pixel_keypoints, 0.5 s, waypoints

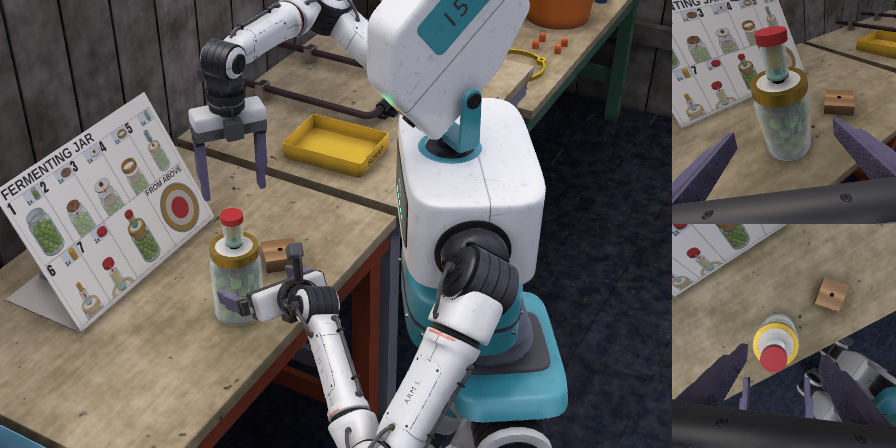R -189 -69 1886, 1 81 59, 93 -22 29, 95. L -144 111 1885, -44 -8 89, 86 -31 40, 128. Base. Camera 2129, -1 -81 -59

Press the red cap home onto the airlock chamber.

R403317515369413512444389517 L447602500456569500385609500 B500500500
